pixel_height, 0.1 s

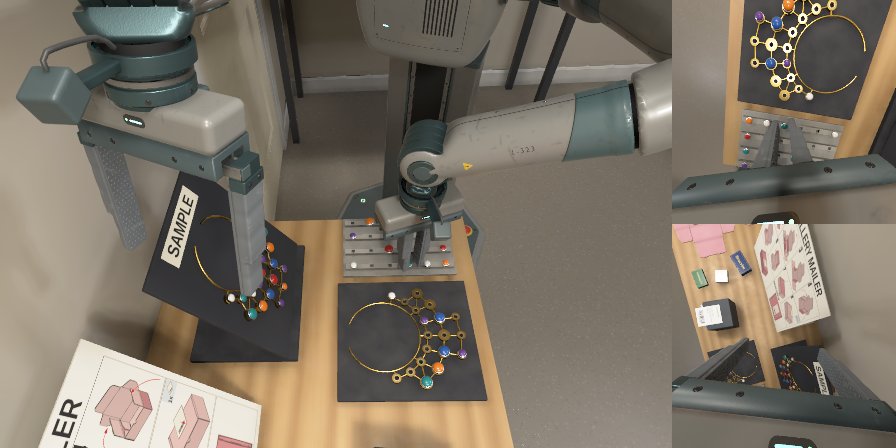R -160 345 236, -10 97 -22, -92 0 40, 128. L 102 665 431, 0 100 0, -95 0 -31, 17. Base. Camera 697, -4 79 62, 100 5 0

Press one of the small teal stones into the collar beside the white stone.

R189254352 L410259032500500500500 B500500500
